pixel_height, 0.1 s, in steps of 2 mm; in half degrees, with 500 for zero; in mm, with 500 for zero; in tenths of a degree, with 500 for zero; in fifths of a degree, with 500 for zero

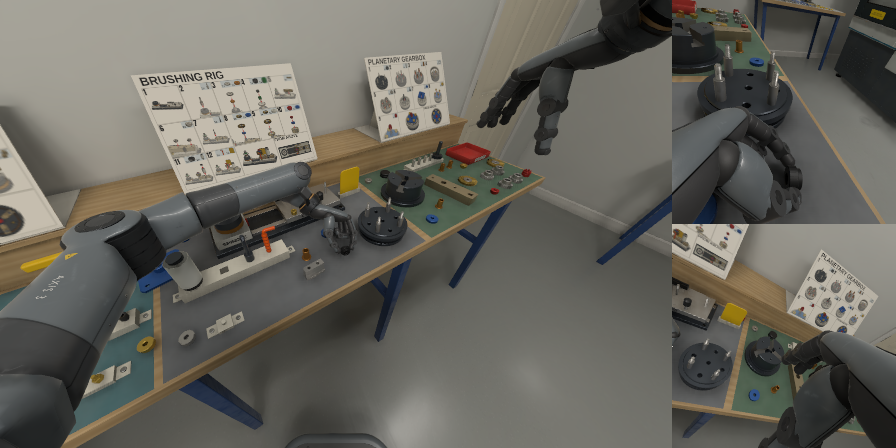R 291 133 376, 0 100 0, -17 0 99, 96, tips 17 -13 122, 29 106 123, 6 107 125, -18 107 121. L 23 461 418, 25 71 -66, -87 -13 -47, 11, tips 16 -27 123, 25 -64 124, 6 -44 68, -13 -40 60. Base. Head 0 42. Camera 1342, 0 67 74, 100 0 0

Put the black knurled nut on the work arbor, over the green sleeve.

R512130604 L343242447500500500489t503486496i499513496m500500498r500499498 B500500500 E500500
